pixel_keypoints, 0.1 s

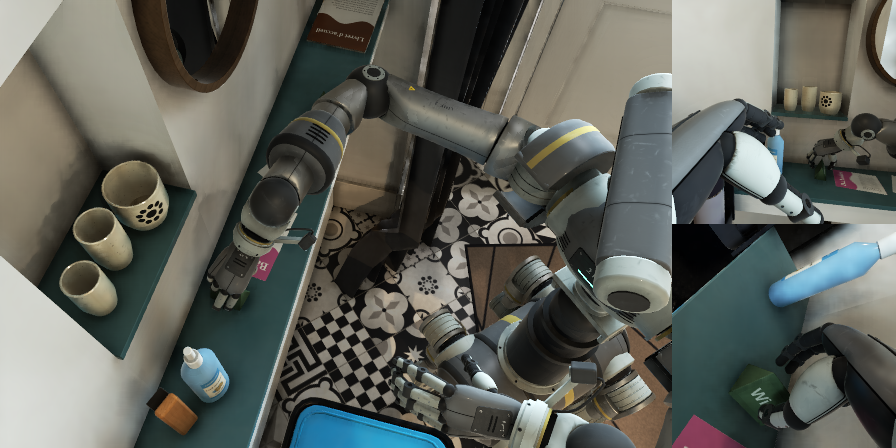R -176 111 984, -31 34 89, -41 79 -45, 41, tips 13 13 104, 20 67 105, 5 67 105, -8 34 55, -18 33 50. L 120 170 703, -39 -35 85, 91 2 42, 81, tips 13 10 103, 18 -89 104, 3 -89 105, -11 -90 102, -24 -88 86. Camera 954, 0 -49 -87

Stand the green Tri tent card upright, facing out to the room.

R406570515404574514385622512t500498500i500501500m500501500l501500500 L658801500
